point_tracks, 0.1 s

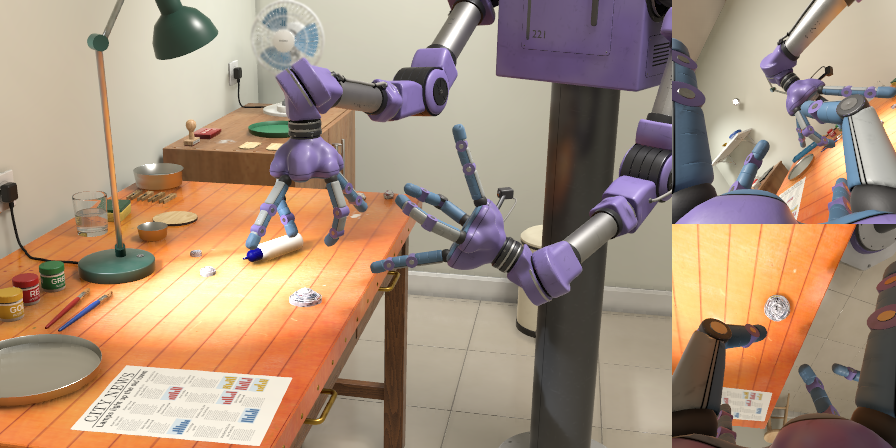R -47 16 1726, 4 96 27, 74 15 -65, 74, tips 0 -47 179, 146 0 157, 0 47 179, -146 0 158. L 128 -47 1631, -86 -51 6, 21 -24 95, 74, tips 0 47 179, 144 0 160, 0 -47 179, -143 0 160. Camera 681, -1 -95 -30
0: (306.2, 168.0, 1.693)
1: (291.5, 227.6, 1.756)
2: (328.4, 235.6, 1.695)
3: (0.000, -0.047, 0.179)
4: (0.146, 0.000, 0.157)
5: (0.000, 0.047, 0.179)
6: (-0.146, 0.000, 0.158)
10: (467.9, 231.3, 1.624)
11: (412.1, 190.2, 1.675)
12: (404.7, 201.9, 1.587)
13: (0.000, 0.047, 0.179)
14: (0.144, 0.000, 0.160)
15: (0.000, -0.047, 0.179)
16: (-0.143, 0.000, 0.160)

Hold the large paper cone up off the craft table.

0: (305.2, 186.1, 1.716)
1: (289.6, 243.7, 1.780)
2: (326.0, 253.1, 1.719)
6: (-0.146, 0.000, 0.157)
10: (467.5, 231.5, 1.624)
11: (411.9, 190.2, 1.675)
12: (404.4, 201.8, 1.587)
14: (0.146, 0.000, 0.157)
16: (-0.146, 0.000, 0.157)
